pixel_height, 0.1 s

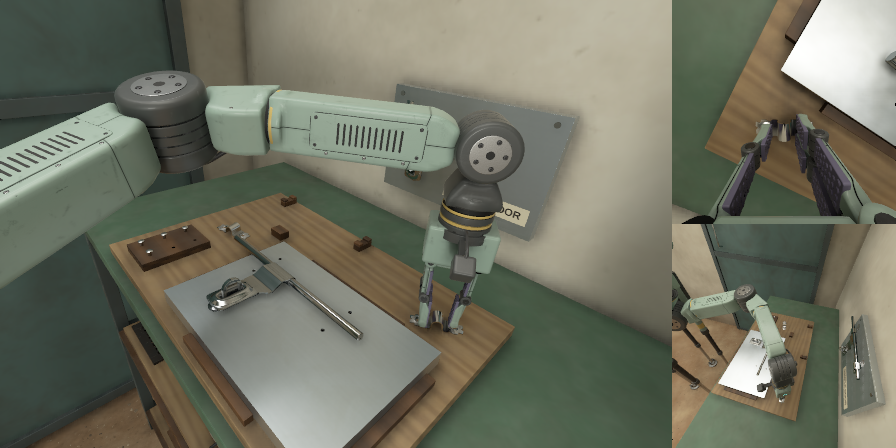R 171 357 391, -1 100 0, -97 -1 26, 30. Camera 406, 3 49 87, 100 -6 0

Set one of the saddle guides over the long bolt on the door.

R438311046500500500500
